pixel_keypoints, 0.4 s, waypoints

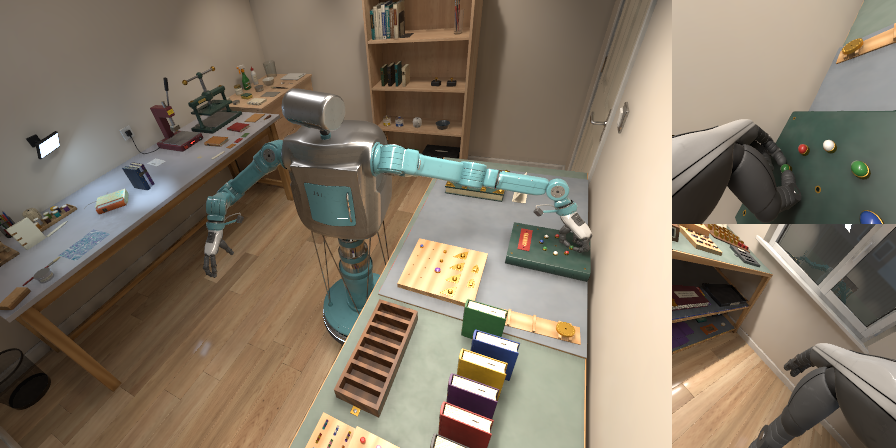R -433 150 1325, 15 76 63, -37 64 -68, 96, tips 15 -12 123, 21 106 124, 4 106 125. L 827 88 1217, 18 77 61, -52 -45 72, 3, tips 19 -33 107, 18 -58 108, 7 -44 67. Base. Camera 1014, -15 -76 -63

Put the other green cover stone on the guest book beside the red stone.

R374523500 L743493496729529499738536493t500505500i499494499m500500501 B500500500
